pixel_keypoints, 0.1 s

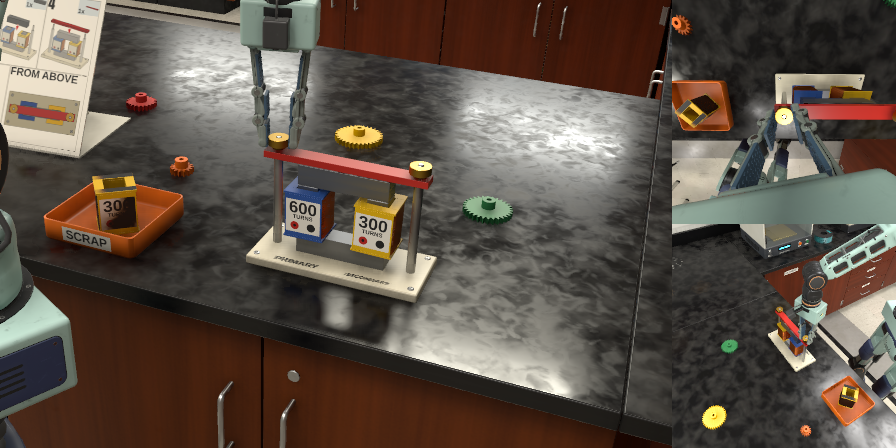R -77 -127 1178, -5 87 48, 100 8 -5, 27. Base. Camera 649, 5 -87 -48

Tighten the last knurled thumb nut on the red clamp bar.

R444230500421357500466362499 B500500500
